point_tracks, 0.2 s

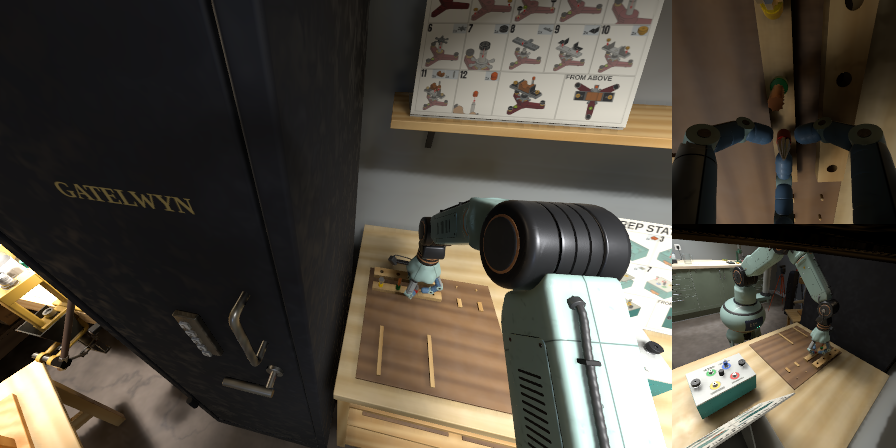R 254 210 797, 0 76 65, 72 -45 53, 26, tips 0 -21 132, 18 10 133, -18 10 133. Base. Camera 1567, 0 -76 -65
0: (423.7, 264.5, 0.719)
1: (411.1, 293.6, 0.785)
2: (419.0, 285.1, 0.809)
3: (0.000, -0.021, 0.132)
4: (0.018, 0.010, 0.133)
5: (-0.018, 0.010, 0.133)
base: (0.000, 0.000, 0.000)

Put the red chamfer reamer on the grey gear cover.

0: (423.3, 265.6, 0.723)
1: (410.8, 294.5, 0.788)
2: (418.6, 286.0, 0.812)
3: (0.000, -0.020, 0.132)
5: (-0.018, 0.011, 0.133)
